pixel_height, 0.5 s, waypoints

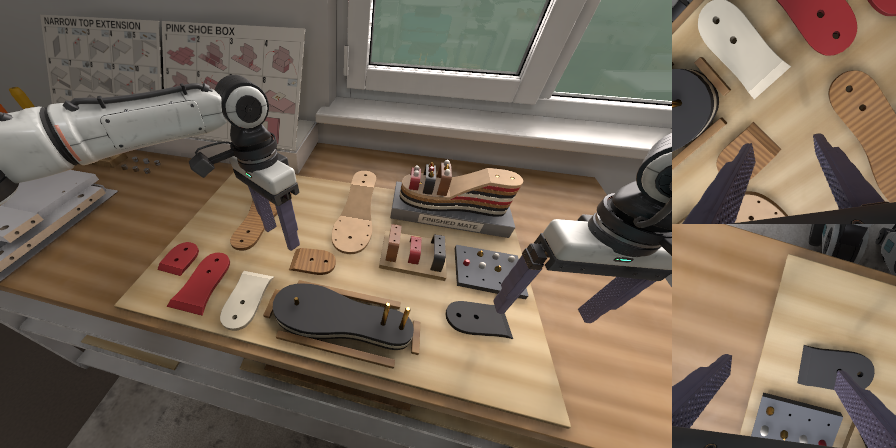R 327 403 223, 0 100 0, -99 0 12, 119. L -111 412 393, 8 100 -3, -70 8 71, 68. Base. Camera 481, 0 70 71, 100 0 0

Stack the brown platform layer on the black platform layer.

R544307079 L250206068501440510500
